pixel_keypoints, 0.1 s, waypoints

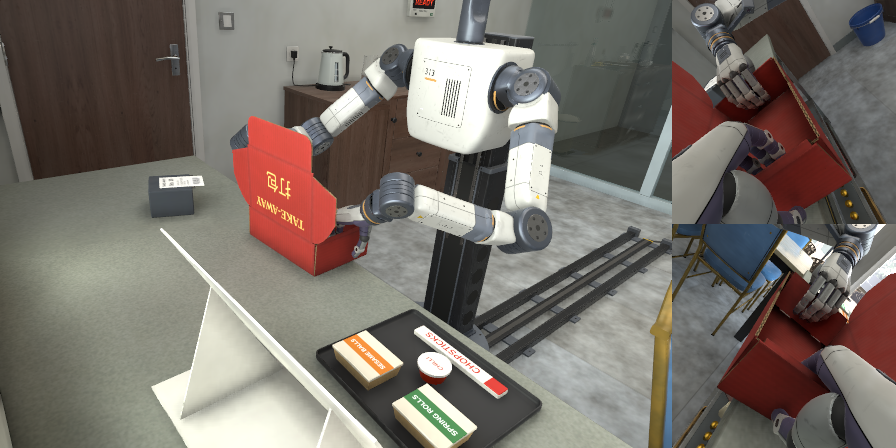R -148 -20 1258, 5 96 27, 65 17 -74, 3, tips 16 43 120, 21 60 124, 5 62 123, -12 63 122, -28 68 109. L 28 51 1099, -17 83 53, 66 49 -56, 44, tips 15 -22 124, 21 -81 125, 4 -81 125, -13 -78 122, -28 -71 109. Base. Camera 1366, 6 -90 -44

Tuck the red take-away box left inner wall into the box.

R439431506442496505445498510t504526486i499482494m500494498r500495499l501497500 L519469501518544502502526498t500498500i500500500r500501500l500501500 B499500500
